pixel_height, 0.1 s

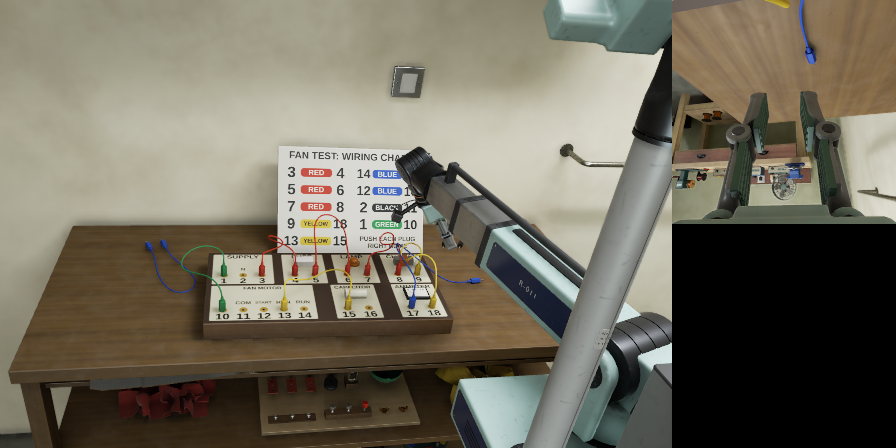R 351 727 1268, 52 86 1, -2 -1 100, 27. Base. Camera 884, 4 49 87, 100 -9 0

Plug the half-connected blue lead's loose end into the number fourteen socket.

R450251112503473477500
